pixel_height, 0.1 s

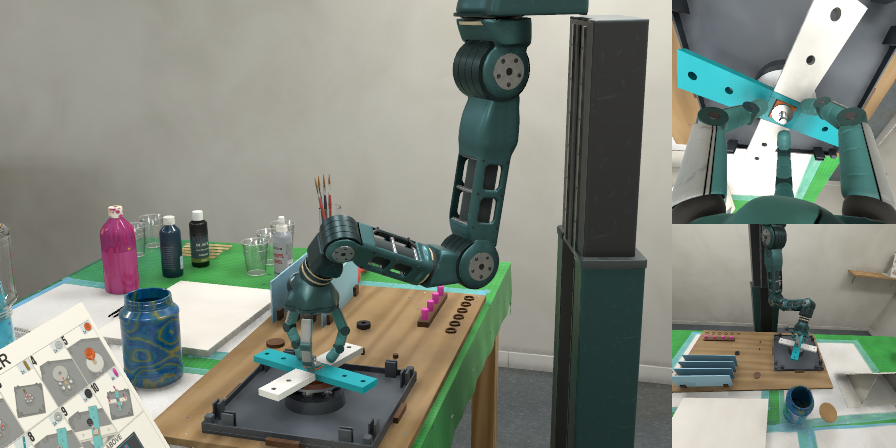R -56 643 1517, 0 100 0, 75 0 -66, 44, tips 0 -30 152, 27 15 153, -26 15 153. Base. Camera 753, -1 25 97, 100 3 0

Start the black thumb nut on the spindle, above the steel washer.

R313352118500500500499t500500500i499500500m500500500 B500500500
